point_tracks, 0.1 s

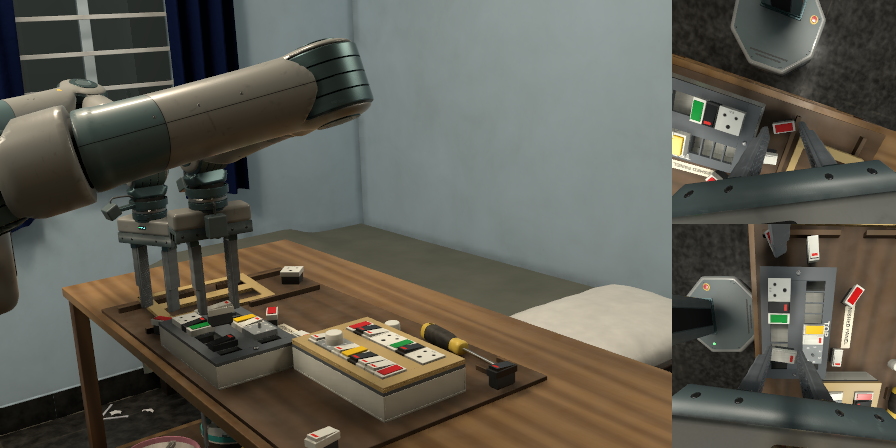R -197 133 1337, 6 97 23, 90 -15 41, 44. L -333 149 1511, 6 97 23, -87 -6 49, 55. Base. Camera 544, -6 -97 -23
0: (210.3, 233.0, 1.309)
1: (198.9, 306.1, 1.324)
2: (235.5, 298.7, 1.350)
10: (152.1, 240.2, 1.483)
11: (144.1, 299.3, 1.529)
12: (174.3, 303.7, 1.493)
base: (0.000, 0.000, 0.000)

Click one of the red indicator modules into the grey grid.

0: (205.1, 236.9, 1.302)
1: (196.9, 310.4, 1.316)
2: (227.1, 302.8, 1.344)
10: (152.1, 240.3, 1.483)
11: (144.2, 299.4, 1.529)
12: (174.4, 303.8, 1.493)
